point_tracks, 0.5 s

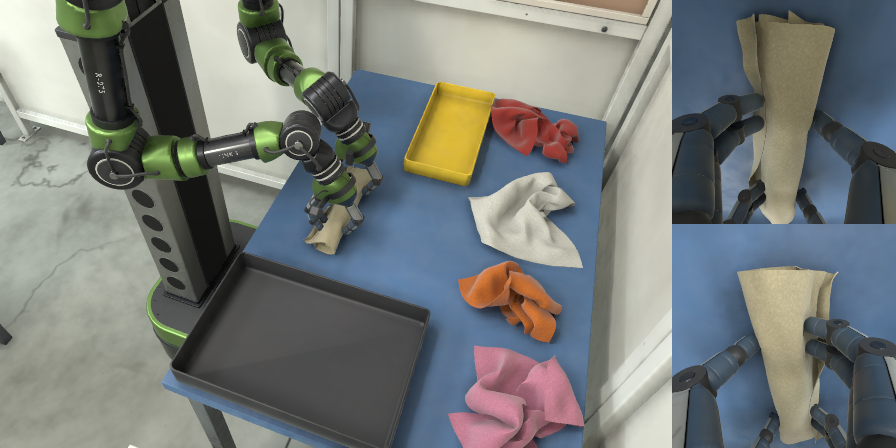R -5 3 1146, -2 65 76, -92 -32 24, 39, tips 0 -30 144, 12 26 146, -12 27 146. L 40 -86 1222, -3 65 76, 92 32 -24, 39, tips 0 30 145, 12 -26 146, -12 -25 146. Base. Camera 892, 0 -66 -75
0: (333.8, 184.8, 1.055)
1: (345.4, 228.6, 1.139)
2: (320.2, 219.8, 1.153)
3: (0.000, -0.030, 0.144)
4: (0.012, 0.026, 0.146)
5: (-0.012, 0.027, 0.146)
10: (355.2, 145.0, 1.131)
11: (364.5, 189.0, 1.215)
12: (340.5, 181.2, 1.229)
13: (0.000, 0.030, 0.145)
14: (0.012, -0.026, 0.146)
15: (-0.012, -0.025, 0.146)
base: (0.000, 0.000, 0.000)

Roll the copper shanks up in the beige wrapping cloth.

0: (333.6, 184.3, 1.055)
1: (340.0, 226.3, 1.142)
2: (325.1, 221.1, 1.150)
3: (0.000, -0.019, 0.143)
4: (0.012, 0.017, 0.145)
5: (-0.012, 0.018, 0.144)
10: (355.0, 144.5, 1.131)
11: (360.3, 187.2, 1.217)
12: (344.1, 181.9, 1.227)
13: (0.000, 0.025, 0.144)
14: (0.012, -0.021, 0.146)
15: (-0.012, -0.020, 0.146)
